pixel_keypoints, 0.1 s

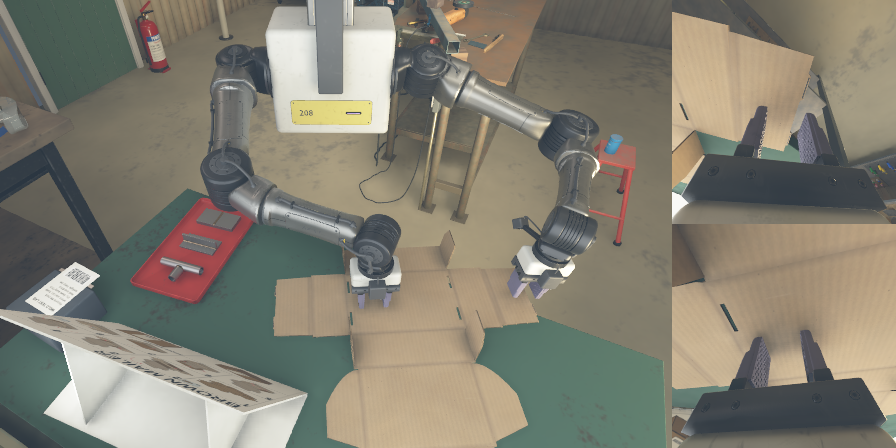R 78 154 909, 1 72 70, 100 -5 3, 40. L 401 135 917, -16 71 68, 99 7 15, 40. Base. Camera 1605, -1 -72 -70

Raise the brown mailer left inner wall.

R539559514522615512550612512 L711543510696600509670598509 B500500500
